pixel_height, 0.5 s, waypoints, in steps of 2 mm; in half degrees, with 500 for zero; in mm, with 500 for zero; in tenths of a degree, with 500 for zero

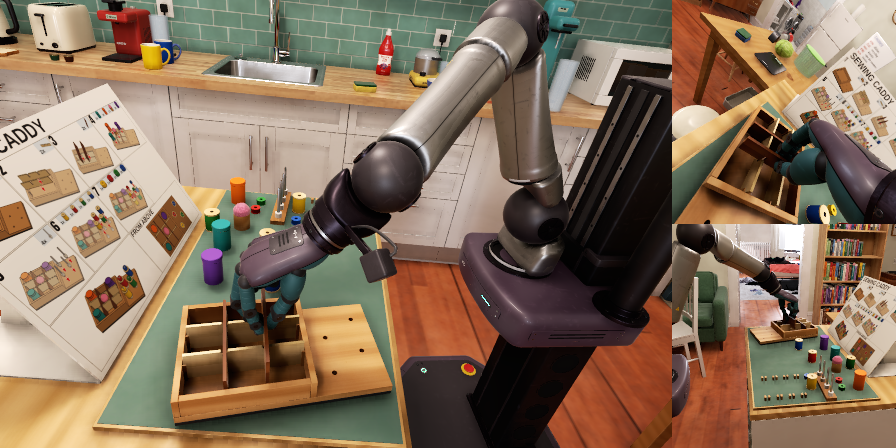R -53 372 363, -8 100 5, -98 -7 -19, 0, tips 15 41 125, 23 54 126, 7 55 125, -10 43 56, -22 42 51. Base. Camera 1310, 5 52 85, 100 -10 0

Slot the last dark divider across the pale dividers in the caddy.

R265324465495500499500t503523491i498487494m498489494r500500500l500500500 B500500500
